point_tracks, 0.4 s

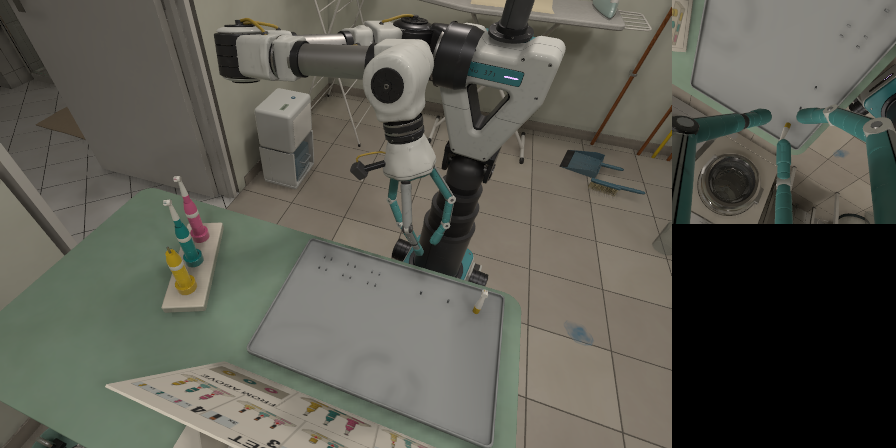R 156 33 667, 24 82 52, 38 -57 73, 30, tips 0 -21 200, 18 11 200, -19 10 200. Base. Camera 704, 1 -69 -72
0: (411.5, 183.1, 0.605)
1: (417.7, 249.5, 0.649)
2: (423.3, 232.9, 0.685)
3: (0.000, -0.021, 0.200)
4: (0.018, 0.011, 0.200)
5: (-0.019, 0.010, 0.200)
base: (0.000, 0.000, 0.000)

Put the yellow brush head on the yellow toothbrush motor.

0: (488.7, 215.7, 0.603)
1: (477.6, 274.4, 0.665)
2: (479.5, 254.8, 0.699)
